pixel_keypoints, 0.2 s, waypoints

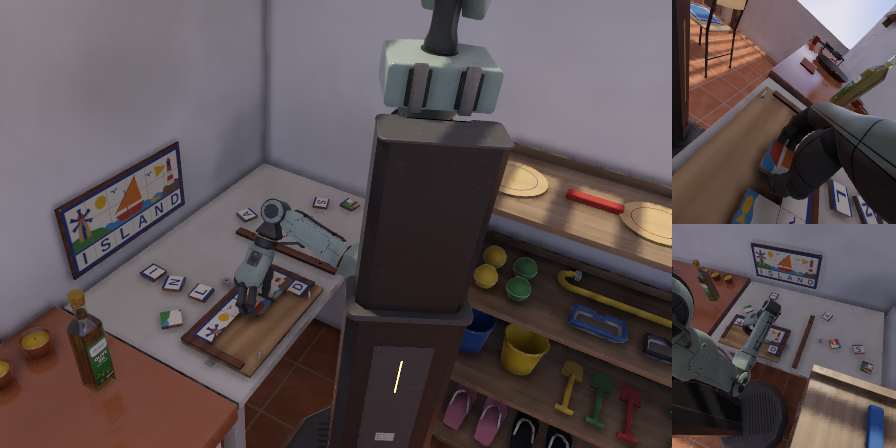R -222 219 1532, -8 80 59, -47 49 -73, 51, tips 20 20 148, 31 90 150, 8 90 150, -14 52 67. Base. Camera 1145, 8 -80 -59

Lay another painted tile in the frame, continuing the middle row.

R420573508426612504414629511t500503500i500498500m500498500r500499500 B500500500
